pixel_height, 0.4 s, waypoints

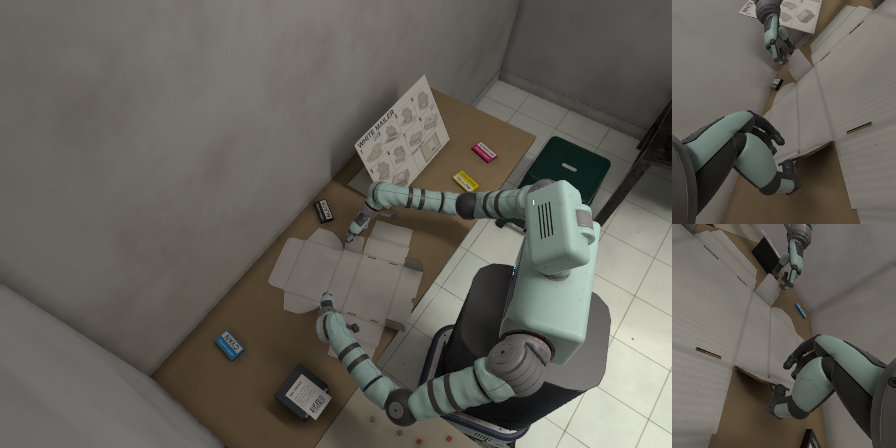R -25 1484 836, -19 98 0, -73 -15 -67, 14, tips 11 21 89, 14 58 92, 5 36 62. L -120 1485 577, -15 98 12, 13 14 -98, 14, tips 12 -21 88, 14 -58 91, 5 -37 62. Base. Camera 1542, -5 86 52, 100 6 0

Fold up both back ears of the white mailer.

R349247062499500500497t507504500i500500500m500500500 L330295062500500499496t506497501i500500500m500500500 B500500500
